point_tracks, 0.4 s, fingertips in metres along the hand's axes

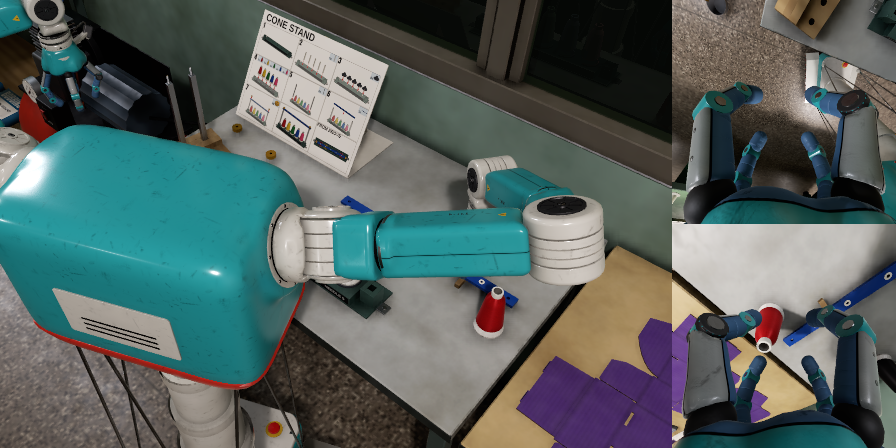R 261 71 1225, 0 70 72, 60 -57 56, 60, tips 0 -36 123, 36 0 123, 0 37 123, -37 0 123. L -546 -268 1357, 1 69 73, 92 -30 26, 58, tips 0 35 123, 35 0 123, 0 -36 123, -36 0 123. Base. Camera 1116, -1 -69 -72
0: (482.3, 216.0, 1.139)
1: (461.8, 273.4, 1.203)
2: (482.1, 248.1, 1.247)
3 thumb: (0.000, -0.036, 0.123)
4 index: (0.036, 0.000, 0.123)
5 middle: (0.000, 0.037, 0.123)
6 ring: (-0.037, 0.000, 0.123)
10: (57.8, 45.5, 1.270)
11: (95.0, 91.6, 1.368)
12: (57.3, 100.5, 1.347)
13 thumb: (0.000, 0.035, 0.123)
14 index: (0.035, 0.000, 0.123)
15 middle: (0.000, -0.036, 0.123)
16 ring: (-0.036, 0.000, 0.123)
base: (0.000, 0.000, 0.000)

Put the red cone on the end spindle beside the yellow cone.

0: (512.6, 229.6, 1.129)
1: (489.0, 286.1, 1.194)
2: (511.6, 261.5, 1.236)
6 ring: (-0.037, 0.000, 0.124)
10: (57.8, 45.5, 1.270)
11: (95.1, 91.5, 1.368)
12: (57.3, 100.5, 1.347)
13 thumb: (0.000, 0.036, 0.123)
14 index: (0.036, 0.000, 0.123)
